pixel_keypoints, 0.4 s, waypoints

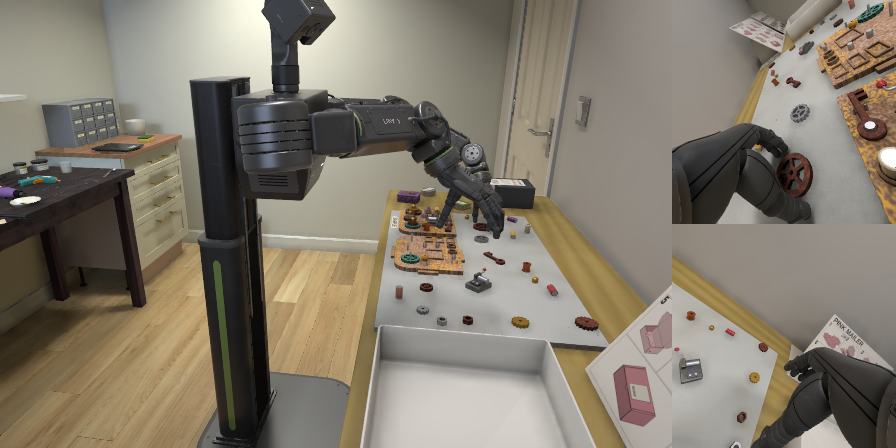R 239 5 843, 0 94 35, 94 12 -33, 81, tips 13 -10 103, 18 89 104, 3 90 105, -11 90 102, -24 88 86. L 429 -2 1356, 0 94 34, -32 -33 89, 62, tips 13 -2 105, 20 -77 105, 6 -77 105, -8 -34 55, -18 -32 50. Base. Camera 1314, 0 -94 -35

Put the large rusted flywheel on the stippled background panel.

R637406499 L649441501636493504654508498t500500500i500500500m499500501r500500500l501500499 B500500500
